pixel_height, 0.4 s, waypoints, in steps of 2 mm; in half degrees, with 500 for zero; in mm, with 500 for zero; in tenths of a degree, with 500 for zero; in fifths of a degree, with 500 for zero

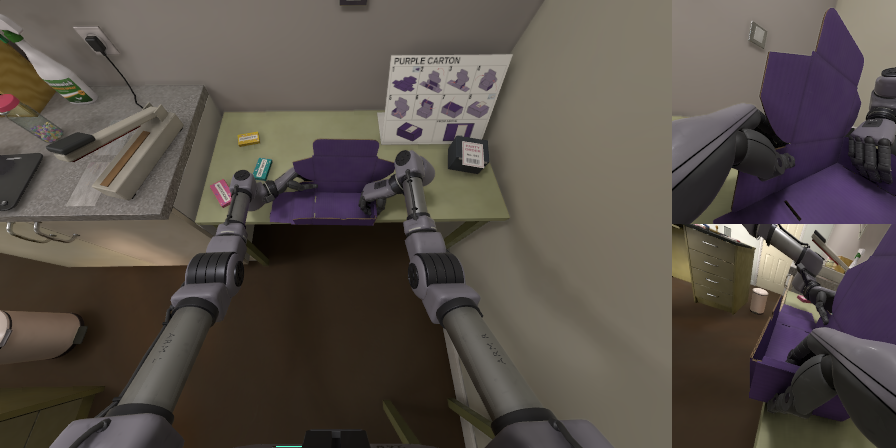R 112 710 358, -14 95 -28, -98 -9 18, 6, tips 14 20 126, 20 39 112, 5 41 115, -10 43 115, -28 46 105. L -76 673 455, 87 50 -3, -26 41 -87, 0, tips 18 -44 124, 21 -59 125, 5 -51 124, -11 -46 119, -29 -52 109. Base. Head 0 66. Camera 1511, 0 91 41, 100 0 0

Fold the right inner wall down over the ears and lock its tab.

R367212399501503501512t516484497i500505505m500508507r499509506l498510504 L313184419500500500500t502466480i498522490m500509495r500500500l500500500 B500500500
